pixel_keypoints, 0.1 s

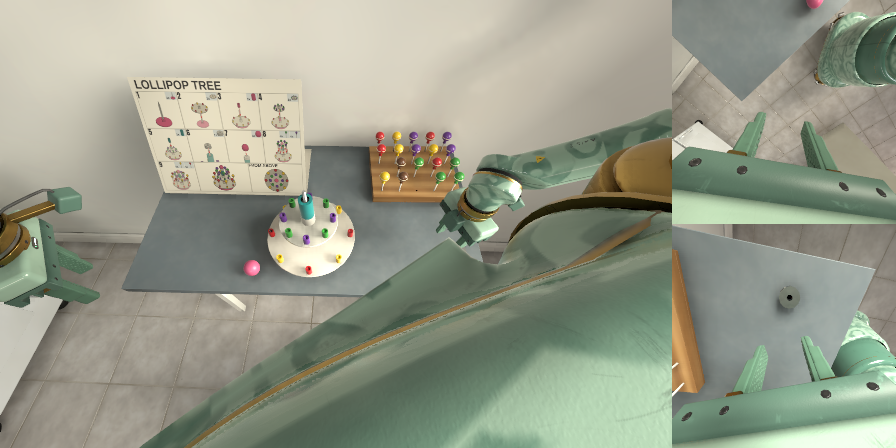R 266 33 630, -5 52 85, 37 80 -47, 46. L -396 89 418, 0 50 86, 57 71 -42, 48. Base. Head -33 60. Camera 638, 0 -51 -86

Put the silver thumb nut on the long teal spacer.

R649487527616510523634542526 L166535500 B500500500 E501500
